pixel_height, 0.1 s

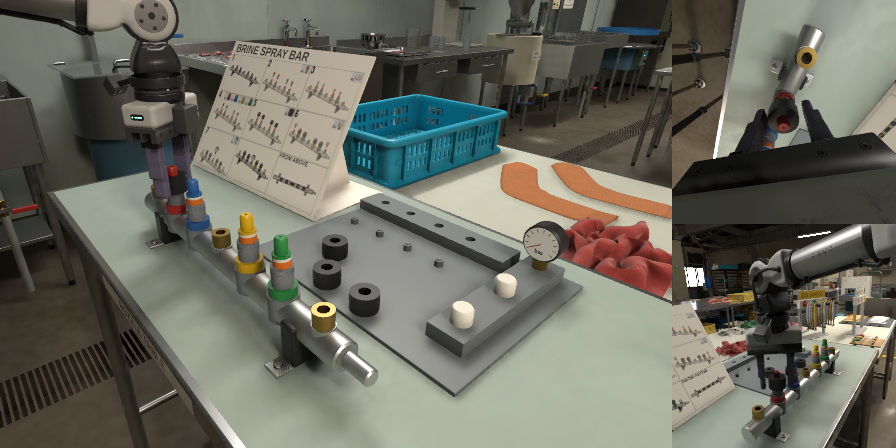R -237 242 620, 0 100 -1, 23 1 97, 49. Base. Camera 351, 0 45 89, 100 -1 0

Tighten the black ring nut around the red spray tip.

R173181109500501500500 B500500500
